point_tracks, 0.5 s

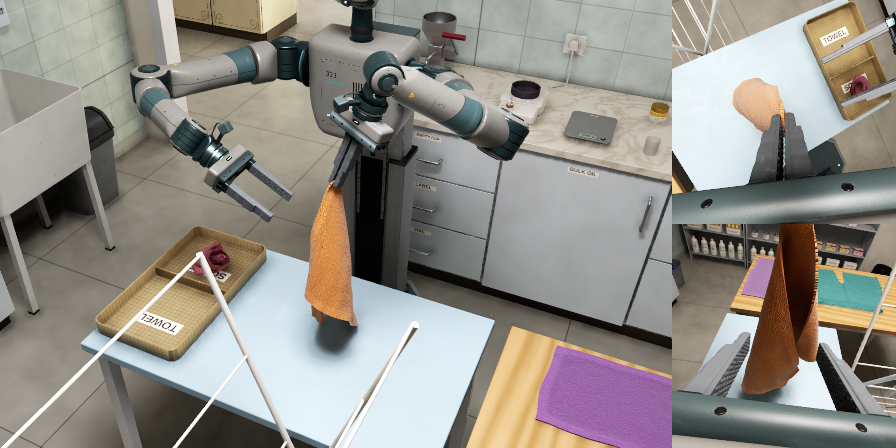R -137 -44 1577, 79 61 -2, -43 53 -73, 84. L 3 -96 1462, -35 76 55, -69 -61 39, 4. Base. Camera 2092, 0 -81 -59
0: (235.3, 172.5, 1.580)
1: (286.8, 192.8, 1.615)
2: (264.8, 215.6, 1.539)
10: (356.6, 132.0, 1.396)
11: (332.4, 175.1, 1.467)
12: (340.1, 181.5, 1.458)
base: (0.000, 0.000, 0.000)

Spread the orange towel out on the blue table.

0: (237.4, 172.3, 1.577)
1: (289.0, 192.5, 1.612)
2: (266.9, 215.4, 1.536)
10: (357.5, 129.1, 1.390)
11: (333.1, 172.7, 1.460)
12: (340.7, 179.7, 1.449)
